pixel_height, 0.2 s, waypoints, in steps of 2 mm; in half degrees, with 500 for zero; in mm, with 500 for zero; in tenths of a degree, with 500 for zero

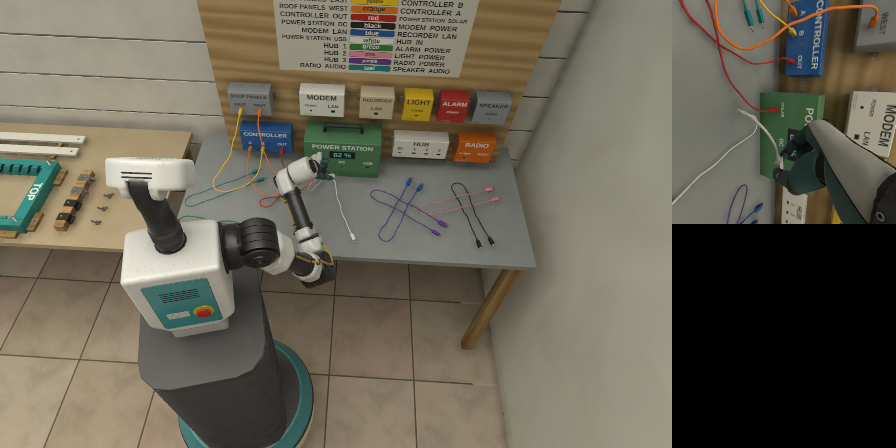R -10 1195 1118, 67 71 22, -42 11 90, 4, tips 14 34 125, 15 62 126, 7 45 63, -10 43 56, -22 42 51. Base. Camera 2168, 1 80 60, 100 -1 0

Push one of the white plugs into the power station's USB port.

R327174486500500500496t502510497i501491497m500500500r500500500l501499500 B504480482
